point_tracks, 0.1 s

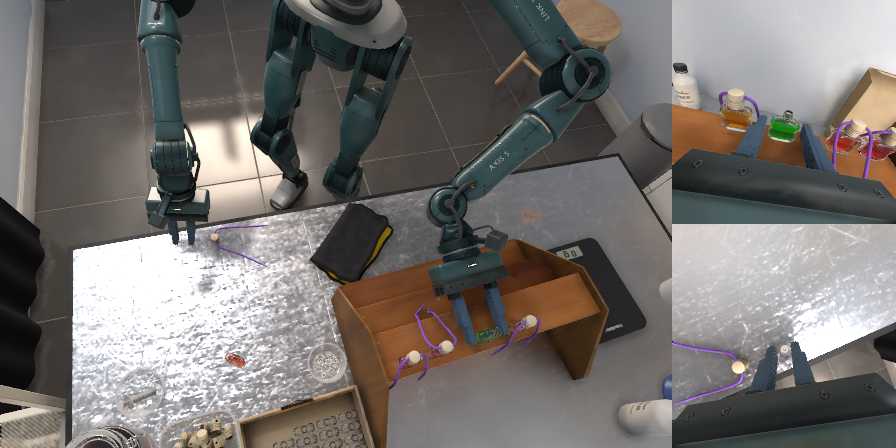R -318 29 921, -15 70 70, -98 -4 -17, 20. L 239 172 703, 26 95 -16, -95 22 -24, 47. Camera 883, 10 -45 -89
0: (176.8, 194.2, 0.837)
1: (192.6, 237.2, 0.924)
2: (172.5, 236.6, 0.917)
10: (461.4, 258.0, 0.722)
11: (466.4, 336.6, 0.695)
12: (502.7, 324.8, 0.711)

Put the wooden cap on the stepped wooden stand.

0: (173.4, 185.3, 0.816)
1: (189.9, 230.2, 0.903)
2: (169.3, 229.5, 0.896)
10: (457.6, 235.7, 0.717)
11: (462.4, 314.0, 0.690)
12: (499.0, 302.7, 0.706)
